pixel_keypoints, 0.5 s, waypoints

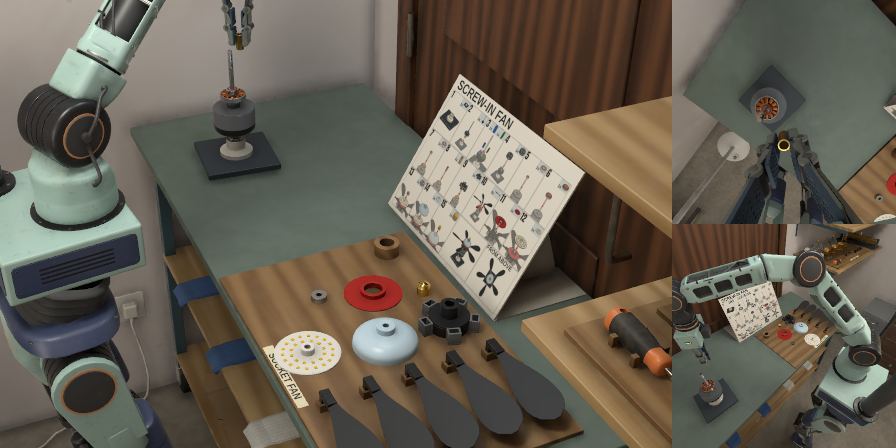R -196 -383 2087, 1 84 54, 98 11 -18, 15. Base. Camera 1122, -1 -84 -54

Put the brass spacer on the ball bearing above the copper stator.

R388136516388214515397215517 B500500500
